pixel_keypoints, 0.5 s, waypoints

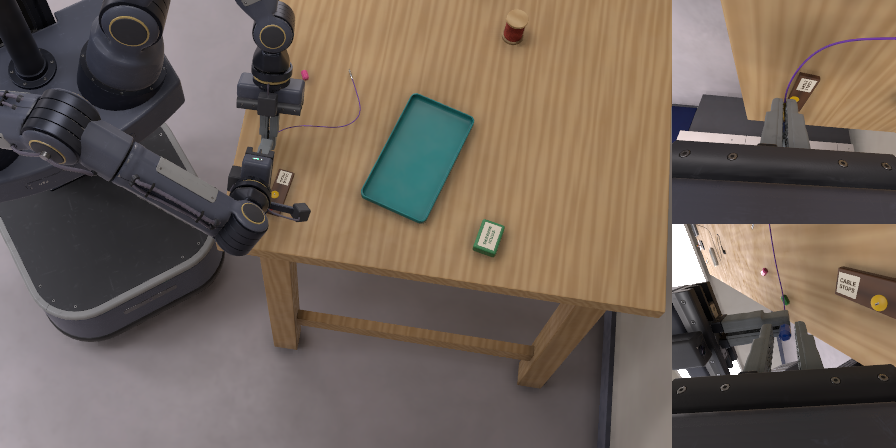R -124 -125 1738, 12 -59 80, -14 78 60, 22. L -120 -148 1760, -8 79 60, 99 13 -4, 3. Camera 2438, 1 -39 -92

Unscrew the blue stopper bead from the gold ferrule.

R417450500430386504427399496 L435287500437376500428374500
